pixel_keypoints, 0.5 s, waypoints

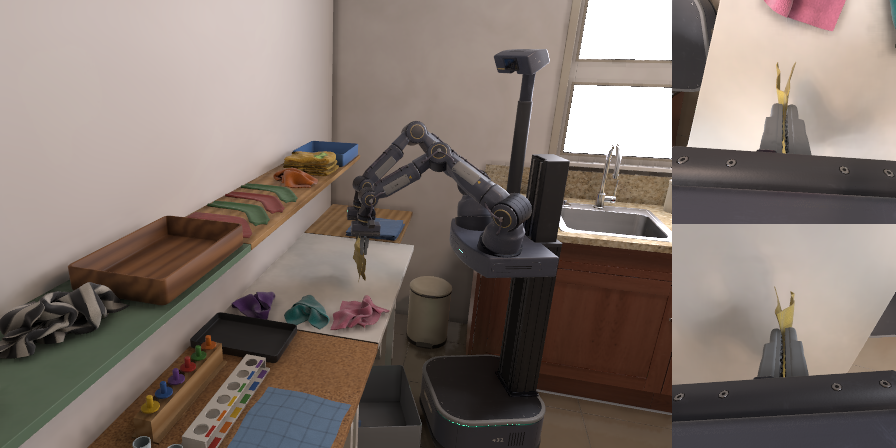R 97 48 2134, -6 94 32, 100 4 8, 3. L 110 109 1962, -6 95 32, -100 -4 -8, 3. Base. Camera 1670, 1 -94 -33

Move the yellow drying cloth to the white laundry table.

R520486524512524522519526523 L525508526516548524524549525 B500500500
